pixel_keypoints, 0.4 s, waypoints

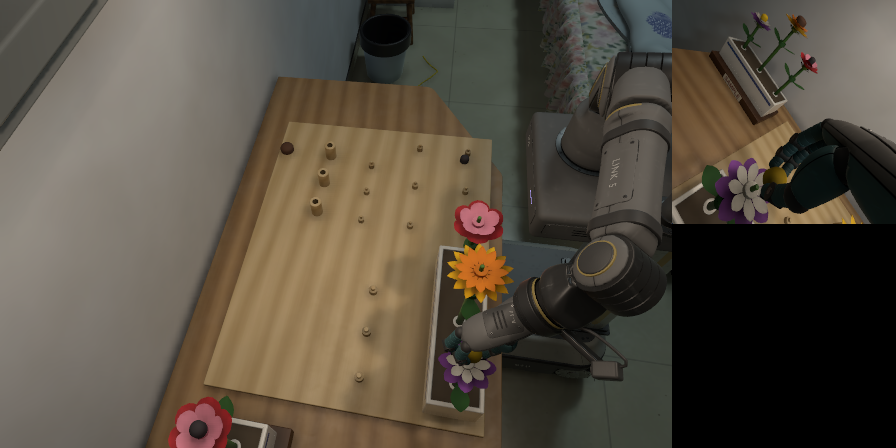R 181 169 617, 5 52 85, -100 9 0, 15, tips 13 24 105, 20 51 105, 5 53 105. Base. Camera 878, -7 -53 -85

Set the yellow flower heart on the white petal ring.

R658651506644692508628694508t501507499i500498499m500497499 B500500500
